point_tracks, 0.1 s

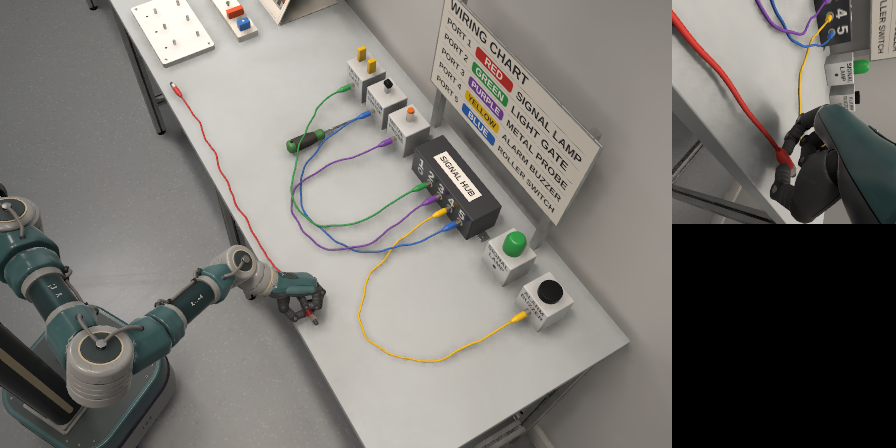R -54 192 1385, 31 84 45, 84 -47 28, 2, tips 17 35 106, 20 59 107, 6 44 64, -10 41 57, -21 40 53. Base. Camera 1300, 0 -52 -86
0: (289.3, 268.7, 1.330)
1: (304.6, 317.4, 1.382)
2: (313.3, 312.2, 1.388)
3: (0.017, 0.035, 0.106)
4: (0.020, 0.059, 0.107)
5: (0.006, 0.044, 0.064)
6: (-0.010, 0.041, 0.057)
7: (-0.021, 0.040, 0.053)
base: (0.000, 0.000, 0.000)

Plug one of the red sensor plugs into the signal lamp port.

0: (285.9, 256.9, 1.297)
1: (303.6, 306.3, 1.350)
2: (311.6, 301.0, 1.356)
3: (0.020, 0.043, 0.102)
4: (0.020, 0.051, 0.103)
5: (0.006, 0.045, 0.063)
6: (-0.010, 0.042, 0.056)
7: (-0.021, 0.041, 0.051)
